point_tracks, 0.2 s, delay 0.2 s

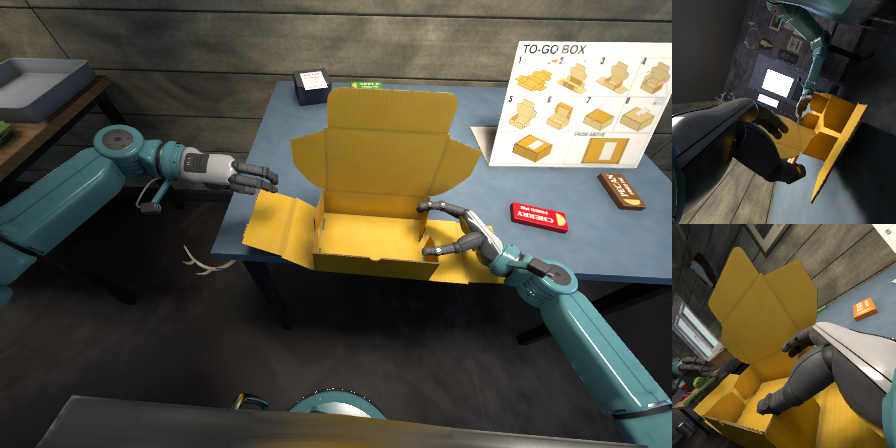R 183 9 536, -99 0 14, 7 -88 48, 84, tips 14 -2 125, 21 96 126, 4 97 125. L -151 -71 528, 61 20 77, -79 5 61, 56, tips 15 -12 125, 21 -82 125, 4 -82 125. Base. Head 4 54. Camera 1325, 0 -59 -81
0: (489.3, 227.1, 0.519)
1: (428.1, 251.1, 0.511)
2: (423.1, 205.5, 0.561)
3: (0.014, -0.002, 0.125)
4: (0.021, 0.096, 0.126)
5: (0.004, 0.097, 0.125)
10: (198.4, 165.2, 0.436)
11: (247.8, 189.9, 0.551)
12: (271.2, 184.8, 0.505)
13: (0.015, -0.012, 0.125)
14: (0.021, -0.082, 0.125)
15: (0.004, -0.082, 0.125)
base: (0.000, 0.000, 0.000)
head: (0.070, 0.942)

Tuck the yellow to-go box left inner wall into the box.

0: (486.9, 229.9, 0.525)
1: (426.4, 253.7, 0.518)
2: (421.7, 208.2, 0.567)
3: (0.001, -0.004, 0.123)
5: (0.003, 0.095, 0.126)
10: (167.3, 181.2, 0.498)
11: (223.9, 198.2, 0.606)
12: (237.9, 193.6, 0.550)
13: (0.015, -0.011, 0.125)
head: (0.072, 0.942)
